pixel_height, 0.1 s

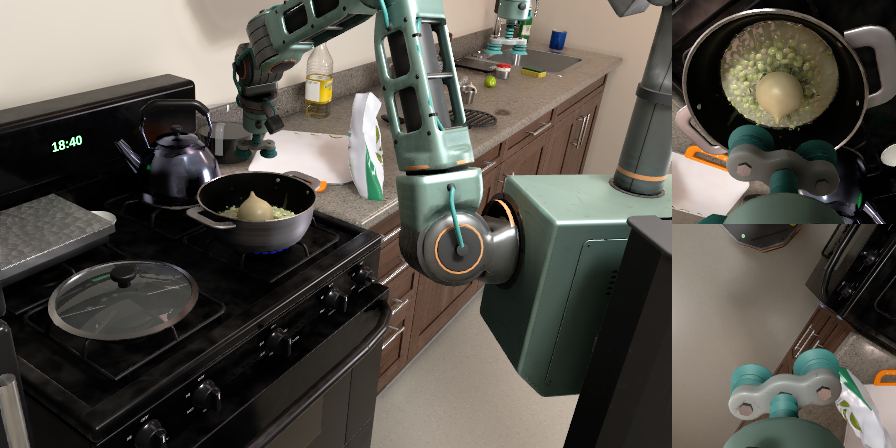R 323 232 1167, 0 100 0, -98 0 -17, 40. L -124 442 1132, -6 96 26, -98 -1 -18, 40. Camera 675, 3 46 89, 100 -6 0

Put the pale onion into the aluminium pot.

R504052442 L259148246500500500500
